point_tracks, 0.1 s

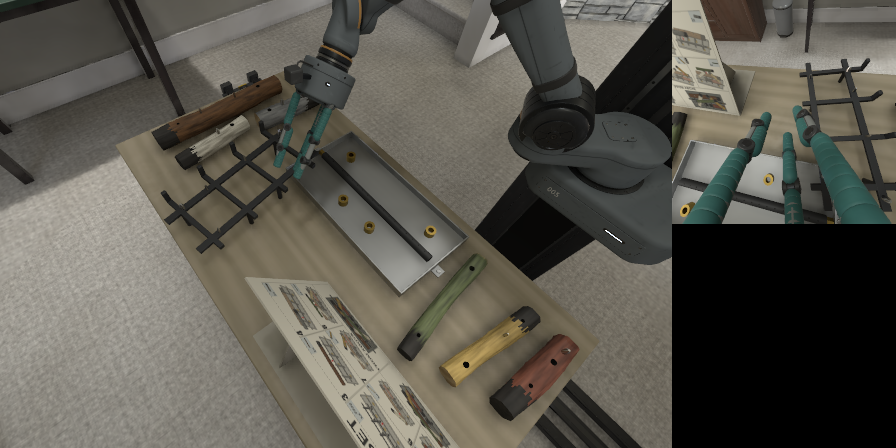R -89 -118 672, -41 85 34, -90 -32 -28, 40. Base. Camera 714, 4 -51 -86
0: (314.0, 107.3, 0.632)
1: (304.9, 170.0, 0.680)
2: (277.0, 159.0, 0.664)
base: (0.000, 0.000, 0.000)

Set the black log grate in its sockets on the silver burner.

0: (304.4, 99.0, 0.674)
1: (292.6, 158.8, 0.712)
2: (266.4, 146.0, 0.697)
